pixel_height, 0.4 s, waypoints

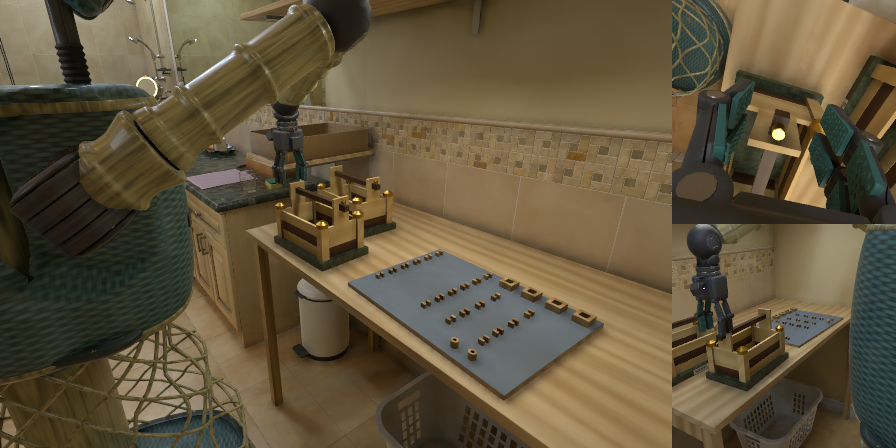R -150 291 1167, 0 100 0, 79 0 62, 64. Base. Camera 491, -1 36 93, 100 3 0

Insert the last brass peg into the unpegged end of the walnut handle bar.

R286157263 B500500500
